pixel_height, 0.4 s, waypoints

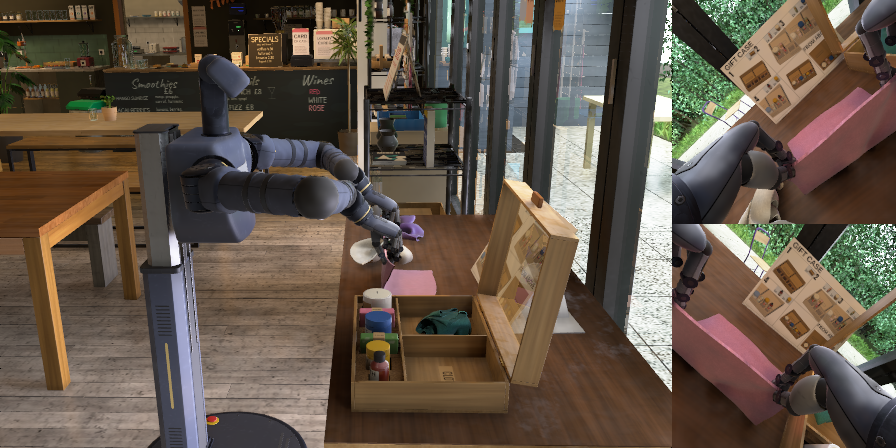R 129 616 1663, 9 100 1, 99 -9 7, 0, tips 15 37 125, 26 50 126, 8 51 127, -10 43 56, -22 42 51. L 139 615 1868, 9 100 -2, -98 9 18, 0, tips 15 -37 126, 25 -48 125, 6 -53 127, -10 -43 56, -22 -41 51. Base. Camera 743, 0 30 95, 100 2 0

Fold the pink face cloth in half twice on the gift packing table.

R389258126501501502500t502524491i495489496m497487493r500499500l500500500 L388233127500500502500t502474490i496510496m499513493r500500500l500500500 B500500500
